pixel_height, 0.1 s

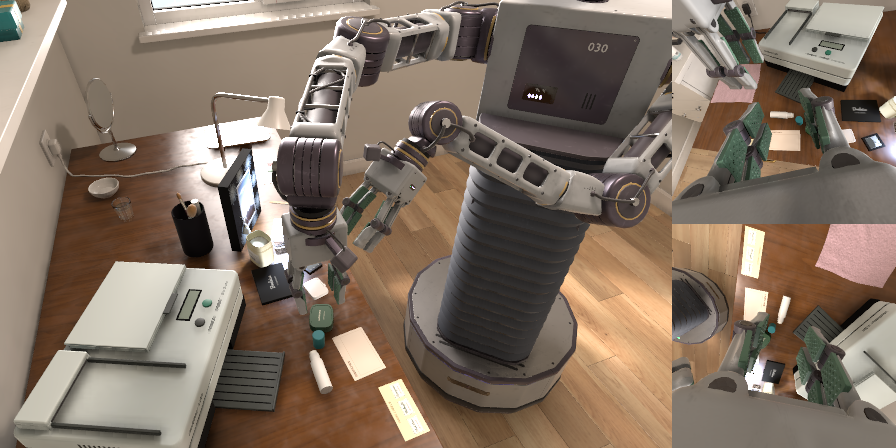R -36 539 471, 0 100 0, -94 0 -33, 49. L 28 520 591, -59 67 -46, -62 -1 78, 48. Camera 801, -1 65 76, 100 1 0

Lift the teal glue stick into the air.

R317292256 L355233274
